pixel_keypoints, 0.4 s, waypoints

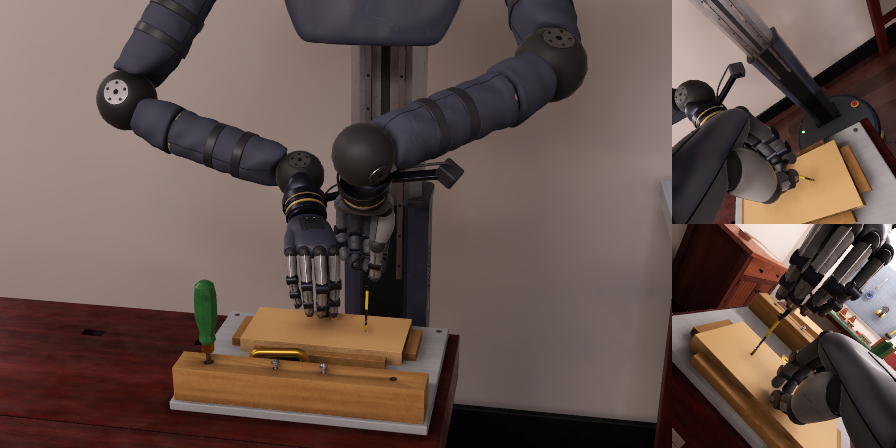R -11 116 1421, 7 100 -3, 13 -4 -99, 1, tips 15 39 124, 21 55 125, 4 55 125, -12 56 122, -27 58 110. L 53 56 1345, -1 91 41, -8 41 -91, 4, tips 15 -36 124, 21 -55 126, 4 -55 126, -13 -56 121, -28 -56 110. Base. Camera 652, -1 -93 -36

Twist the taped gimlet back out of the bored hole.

R484502502488628509492631497t500483503i500500500m500499500r500500500l500501500 L540438505541568507535559503t500494500i500505500m500501499r500505500l500503500 B500500500
